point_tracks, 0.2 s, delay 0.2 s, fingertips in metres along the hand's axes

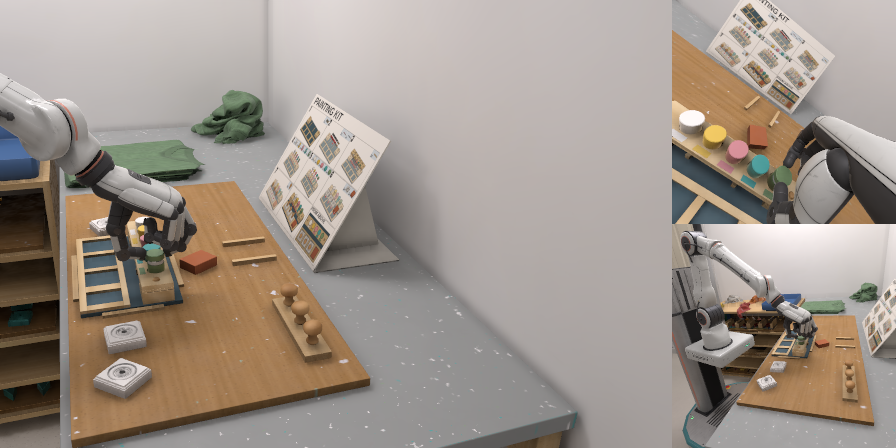R -321 63 1173, -1 91 41, 93 -13 33, 14, tips 24 41 154, 25 90 156, 9 63 92, -14 60 82, -31 59 74. Base. Camera 1416, 4 -92 -40
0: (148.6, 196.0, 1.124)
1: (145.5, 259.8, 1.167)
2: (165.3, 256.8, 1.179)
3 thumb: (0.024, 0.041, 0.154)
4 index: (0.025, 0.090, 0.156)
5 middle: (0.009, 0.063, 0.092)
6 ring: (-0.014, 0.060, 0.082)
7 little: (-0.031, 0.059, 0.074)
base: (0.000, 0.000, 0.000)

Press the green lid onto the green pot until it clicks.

0: (148.6, 201.0, 1.127)
1: (149.8, 263.8, 1.174)
2: (161.2, 262.1, 1.180)
3 thumb: (0.024, 0.044, 0.153)
4 index: (0.025, 0.087, 0.155)
6 ring: (-0.014, 0.061, 0.082)
7 little: (-0.030, 0.058, 0.075)
